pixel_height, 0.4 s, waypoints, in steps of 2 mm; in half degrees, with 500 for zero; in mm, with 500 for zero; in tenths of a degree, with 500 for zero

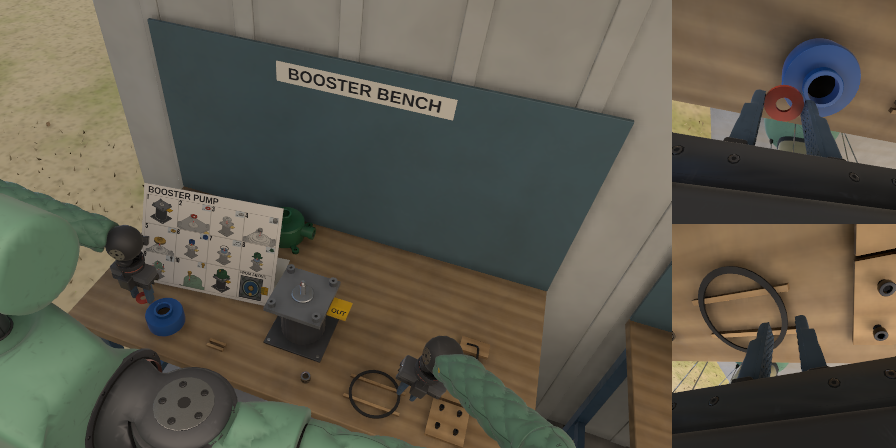R 223 1192 629, -24 97 9, 91 26 -33, 24. L -483 1151 877, 0 100 0, 94 0 -35, 39. Base. Camera 1997, 3 70 71, 100 -4 0

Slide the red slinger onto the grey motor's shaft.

R406392402500500500499 L189286449500500500490
